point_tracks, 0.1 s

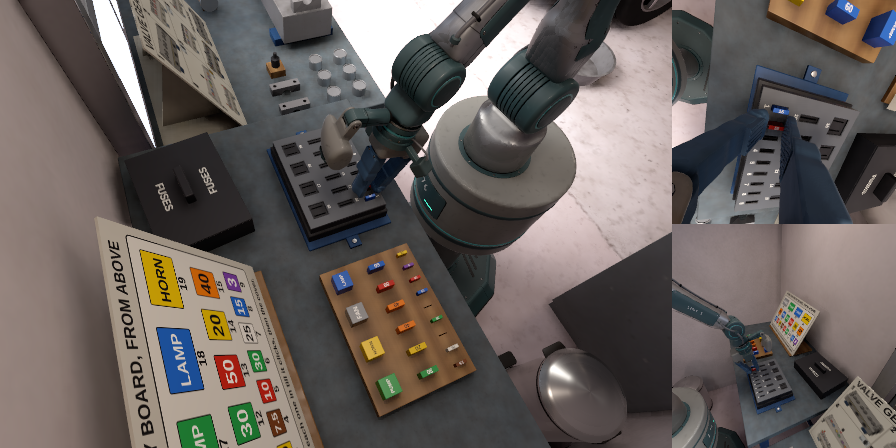R 48 -68 729, -31 54 78, -87 17 -47, 21. Camera 1524, 7 -48 -88
0: (387.8, 139.8, 0.636)
1: (369.9, 184.5, 0.739)
2: (351.4, 187.4, 0.720)

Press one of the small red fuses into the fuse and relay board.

0: (389.0, 136.1, 0.629)
1: (373.7, 181.3, 0.735)
2: (349.6, 185.0, 0.711)
